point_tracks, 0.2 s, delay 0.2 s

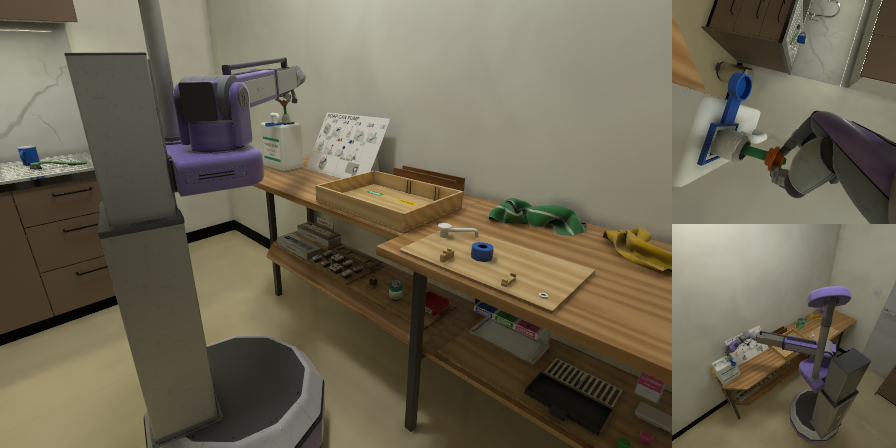R -247 -581 1841, 15 14 98, -99 -3 16, 1, tips 15 33 122, 16 64 122, 7 33 71, -8 29 64, -17 31 56. Base. Camera 1254, -2 -93 -37
0: (275.2, 88.1, 1.724)
1: (285.0, 100.1, 1.839)
2: (280.7, 100.2, 1.843)
3: (0.015, 0.033, 0.122)
4: (0.016, 0.064, 0.122)
5: (0.007, 0.033, 0.071)
6: (-0.008, 0.029, 0.064)
7: (-0.017, 0.031, 0.056)
base: (0.000, 0.000, 0.000)

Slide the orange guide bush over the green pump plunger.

0: (276.5, 97.2, 1.739)
1: (286.1, 108.6, 1.855)
2: (282.0, 108.6, 1.858)
3: (0.016, 0.044, 0.118)
4: (0.017, 0.053, 0.120)
6: (-0.008, 0.029, 0.063)
7: (-0.016, 0.031, 0.057)
